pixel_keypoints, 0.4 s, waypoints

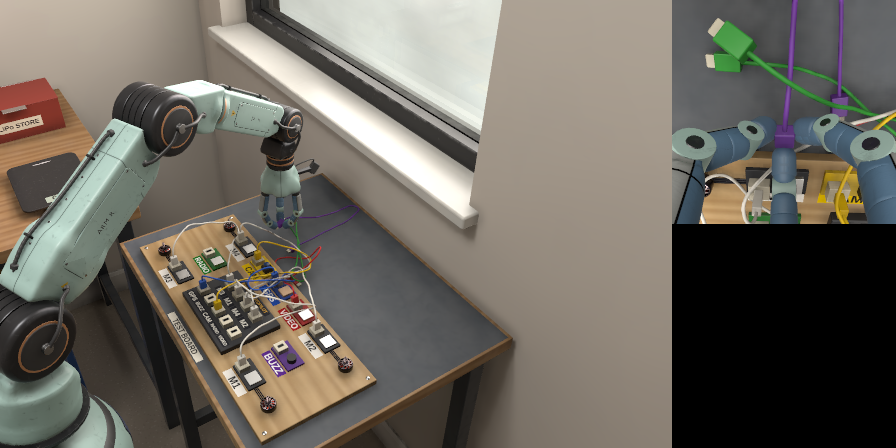R -128 -8 1449, -5 81 58, 11 58 -81, 14, tips 0 -14 147, 12 8 146, -14 8 147. Base. Camera 934, 0 -79 -61

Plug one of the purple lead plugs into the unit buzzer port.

R429376453438440458437448466t500508497i490494495m511493494 B500500500
